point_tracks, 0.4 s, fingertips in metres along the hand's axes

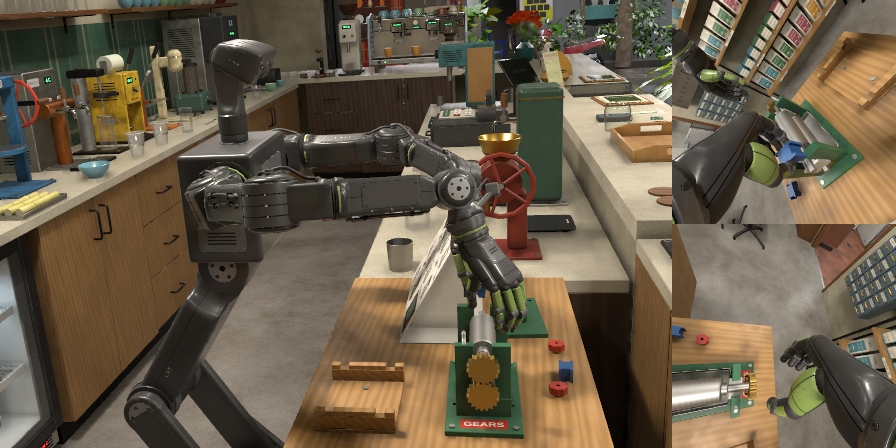R 262 148 1259, -7 87 49, 73 38 -57, 59, tips 15 10 124, 21 84 125, 4 84 125, -12 84 122, -28 86 109. L 277 115 1508, 30 93 21, 29 -30 91, 22, tips 15 -30 124, 21 -66 125, 4 -67 125, -13 -62 121, -28 -64 109. Base. Camera 767, -7 -96 -28
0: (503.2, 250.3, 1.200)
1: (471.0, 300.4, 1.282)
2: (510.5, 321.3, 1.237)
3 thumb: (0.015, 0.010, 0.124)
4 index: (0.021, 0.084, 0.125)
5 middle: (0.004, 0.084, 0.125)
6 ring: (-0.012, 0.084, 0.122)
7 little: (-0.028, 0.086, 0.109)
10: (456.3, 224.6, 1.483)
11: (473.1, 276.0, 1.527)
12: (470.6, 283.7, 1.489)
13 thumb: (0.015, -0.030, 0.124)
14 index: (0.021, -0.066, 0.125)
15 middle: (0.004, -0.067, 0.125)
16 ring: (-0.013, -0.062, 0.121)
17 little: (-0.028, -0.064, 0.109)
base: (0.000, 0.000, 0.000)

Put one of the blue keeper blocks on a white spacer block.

0: (502.9, 250.6, 1.199)
1: (471.0, 300.6, 1.281)
2: (510.2, 321.6, 1.236)
6 ring: (-0.012, 0.084, 0.121)
10: (461.6, 230.0, 1.478)
11: (477.9, 282.4, 1.518)
12: (477.2, 287.4, 1.493)
13 thumb: (0.017, -0.058, 0.113)
14 index: (0.020, -0.048, 0.119)
15 middle: (0.004, -0.058, 0.121)
16 ring: (-0.012, -0.060, 0.120)
17 little: (-0.028, -0.065, 0.109)
